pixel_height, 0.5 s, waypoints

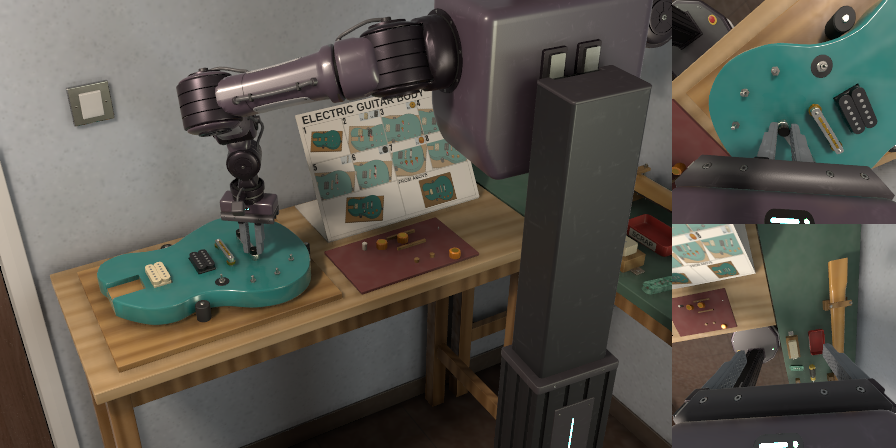R 487 636 1672, 0 100 0, 93 0 37, 110. L -206 948 1458, 0 100 0, -98 0 20, 18. Base. Camera 1045, -2 52 85, 100 3 0

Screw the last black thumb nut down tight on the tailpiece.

R576057409500500500500 L253245097500604500482 B500500500
